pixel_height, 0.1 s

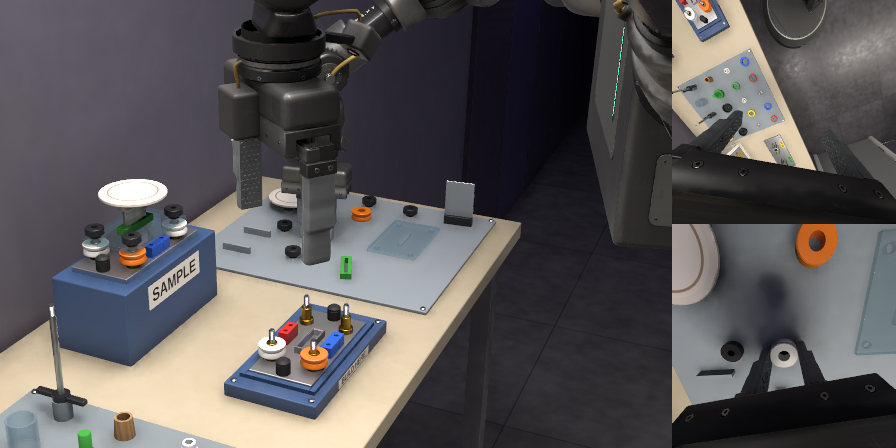R -24 714 1577, 0 100 0, 97 0 -24, 34. L -40 328 748, 0 100 0, 49 0 -87, 110. Camera 728, 1 41 91, 100 -1 0

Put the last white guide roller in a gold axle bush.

R317226026500500500491 L280218400
